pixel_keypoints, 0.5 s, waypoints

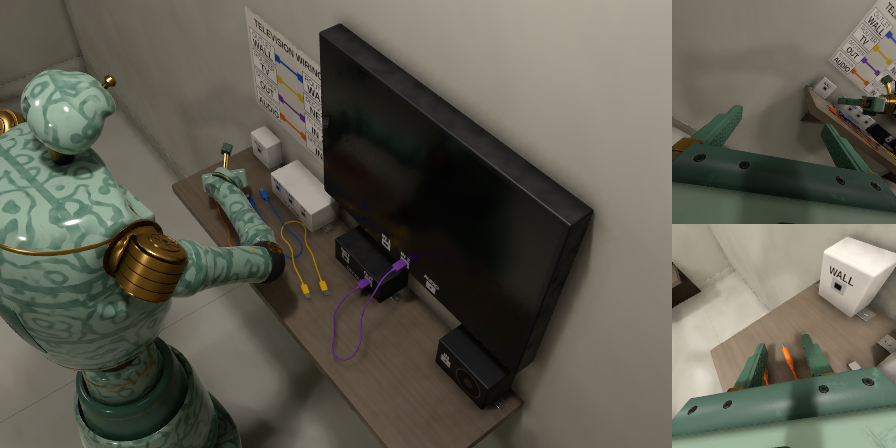R -300 -130 1868, -13 -18 97, 98 -15 11, 48. L -680 -75 1897, 77 -44 47, 61 27 -75, 110. Base. Camera 2169, -1 -66 -75

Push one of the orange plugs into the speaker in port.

R390440506380434506399431505 L213486500 B500500500
